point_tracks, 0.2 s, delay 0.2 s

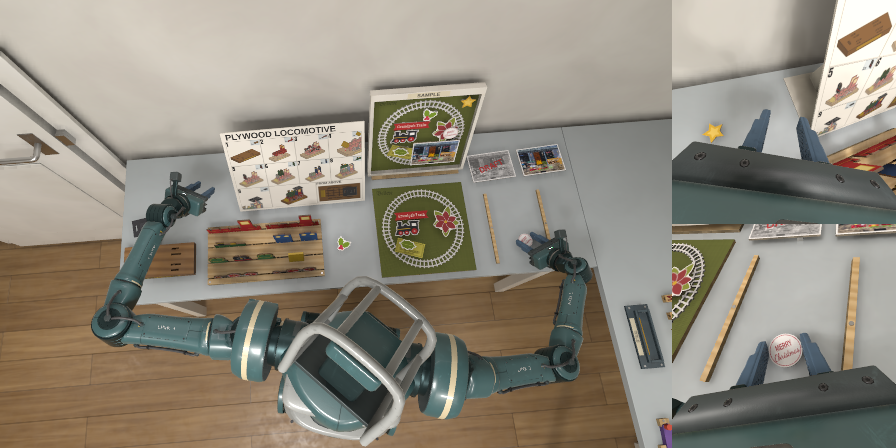R 618 51 1425, -33 -39 86, 88 -45 13, 44. L -403 -109 1346, 29 -42 86, 92 39 -12, 38. Base. Camera 1398, -1 -29 -96
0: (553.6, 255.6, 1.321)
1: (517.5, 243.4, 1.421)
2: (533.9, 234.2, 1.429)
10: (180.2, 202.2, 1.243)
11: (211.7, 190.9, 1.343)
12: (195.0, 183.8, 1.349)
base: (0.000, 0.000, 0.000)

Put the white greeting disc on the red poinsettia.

0: (553.6, 255.6, 1.322)
1: (518.2, 242.9, 1.421)
2: (533.1, 234.7, 1.429)
10: (153.2, 196.2, 1.274)
11: (184.2, 184.4, 1.376)
12: (167.3, 178.7, 1.381)
